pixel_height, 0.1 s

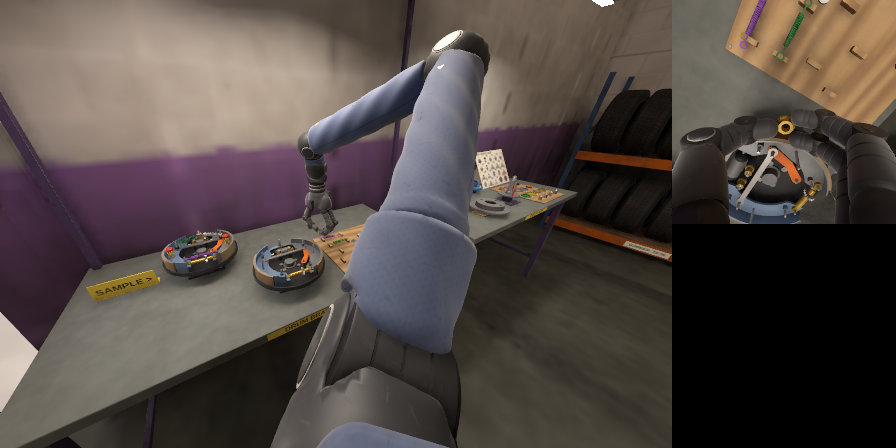R -68 450 810, 1 100 1, 84 0 -54, 13, tips 0 -18 158, 15 17 160, -15 17 160. Base. Head -76 27. Camera 577, 0 46 89, 100 0 0

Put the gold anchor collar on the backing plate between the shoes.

R304231132499501501487t500502499i500497499m500497499 B500500500
